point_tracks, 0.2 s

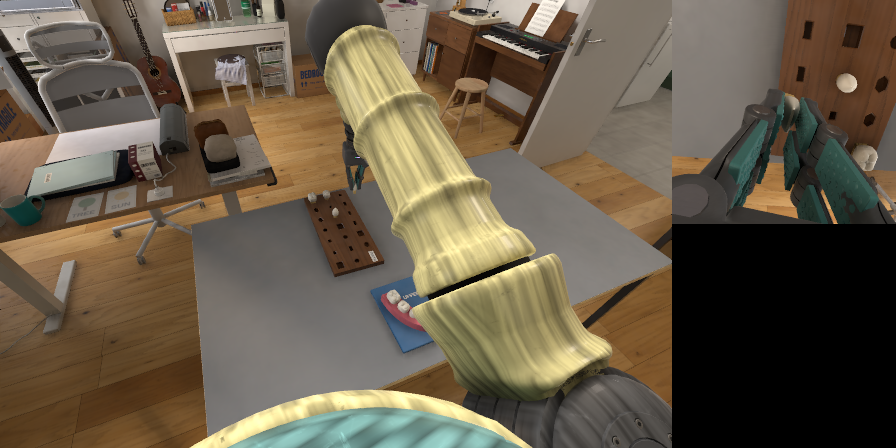R 63 -147 1094, 0 70 72, -99 11 -11, 12. Base. Head -30 45. Camera 811, 0 -71 -71
0: (355.0, 150.9, 1.008)
1: (357.9, 180.3, 1.096)
2: (348.7, 181.1, 1.092)
base: (0.000, 0.000, 0.000)
head: (-0.523, 0.784)

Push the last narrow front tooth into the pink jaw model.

0: (365.2, 159.2, 0.974)
1: (365.6, 189.4, 1.060)
2: (359.7, 189.7, 1.059)
head: (-0.525, 0.784)
